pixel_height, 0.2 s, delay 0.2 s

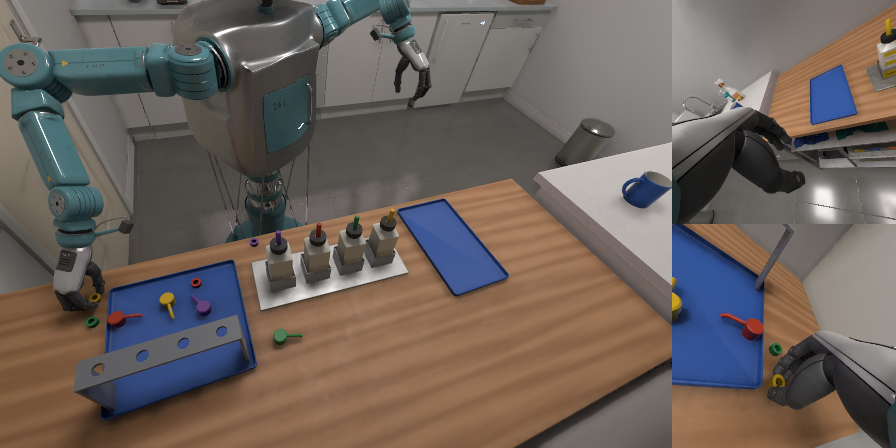R -482 695 351, -1 100 0, -17 0 -98, 18, tips 15 29 125, 24 61 126, 6 63 126. L 258 431 932, 0 100 0, -82 0 58, 46, tips 15 -16 124, 23 -77 125, 6 -77 126. Base. Camera 710, 7 75 66, 100 -10 0

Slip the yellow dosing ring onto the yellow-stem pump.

R092294030500500500483t501509498i499497498m500496498 L407091279500500500499t500500500i500500500m500500500 B500500500
